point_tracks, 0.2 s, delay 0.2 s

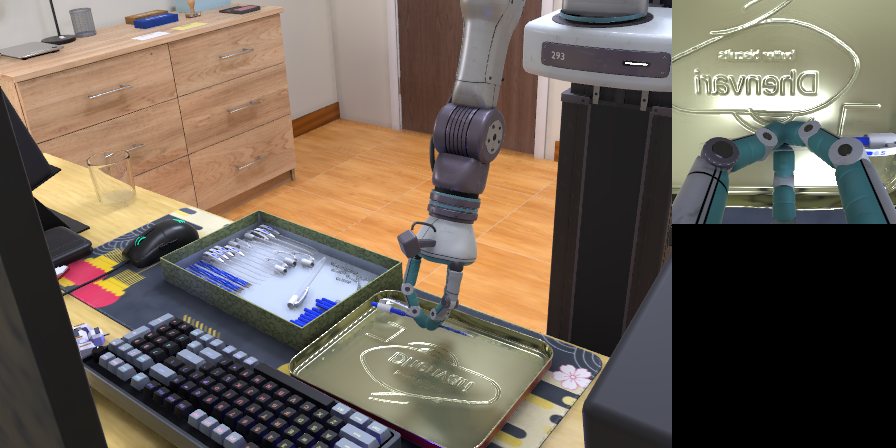R 114 116 850, -18 97 14, -37 -20 91, 4, tips 0 -4 122, 5 3 122, -14 8 122. Camera 538, -8 -89 -45
0: (449.0, 222.3, 0.833)
1: (433.7, 321.9, 0.839)
2: (423.9, 315.6, 0.860)
3: (0.000, -0.004, 0.122)
4: (0.005, 0.003, 0.122)
5: (-0.014, 0.008, 0.122)

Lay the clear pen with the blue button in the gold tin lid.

0: (447.5, 246.7, 0.834)
1: (429.8, 345.8, 0.838)
2: (421.6, 340.3, 0.856)
3: (0.000, 0.007, 0.115)
4: (-0.010, -0.006, 0.111)
5: (0.001, -0.001, 0.113)
